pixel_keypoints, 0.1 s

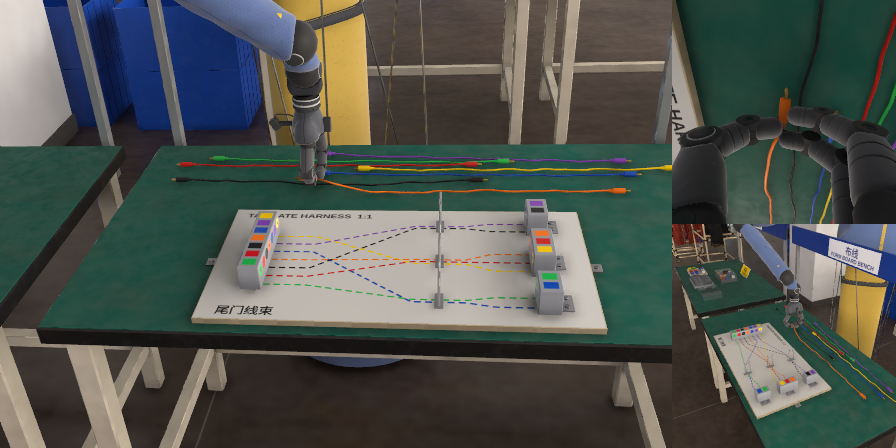R -51 -102 1804, 6 85 53, 14 -53 83, 0, tips 0 -13 158, 15 13 160, -15 5 160. Base. Camera 882, -6 -85 -52

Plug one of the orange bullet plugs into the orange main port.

R472358496476432496477426496t500507496i500494497m500494497 B500500500
